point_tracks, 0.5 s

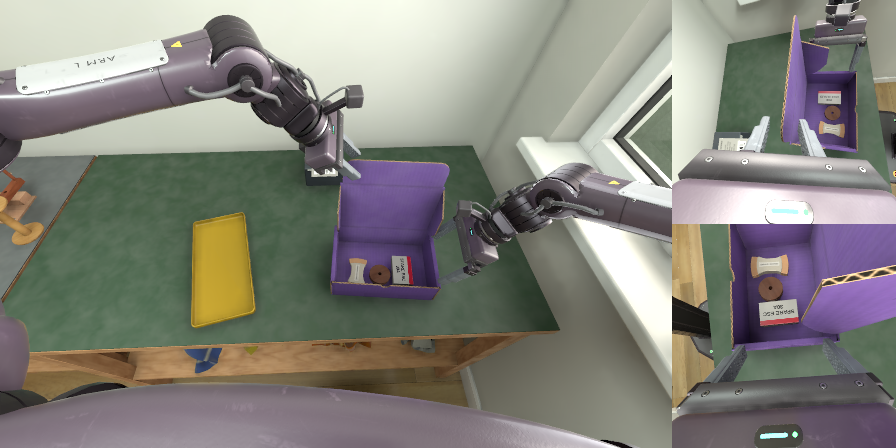R 243 75 675, -49 48 73, 7 -81 58, 110. L 34 -119 573, 55 30 78, -2 94 -34, 40. Base. Head 6 54. Camera 674, 0 -58 -81
0: (484.3, 231.4, 0.588)
1: (444.1, 281.3, 0.637)
2: (436.1, 232.2, 0.713)
10: (315.5, 129.2, 0.479)
11: (352.4, 176.1, 0.562)
12: (352.4, 149.4, 0.583)
base: (0.000, 0.000, 0.000)
head: (0.098, 0.948)

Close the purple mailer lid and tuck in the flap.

0: (482.2, 235.6, 0.597)
1: (443.3, 284.5, 0.648)
2: (435.9, 235.6, 0.723)
10: (406.4, 136.5, 0.460)
11: (410.5, 180.0, 0.566)
12: (410.6, 151.0, 0.577)
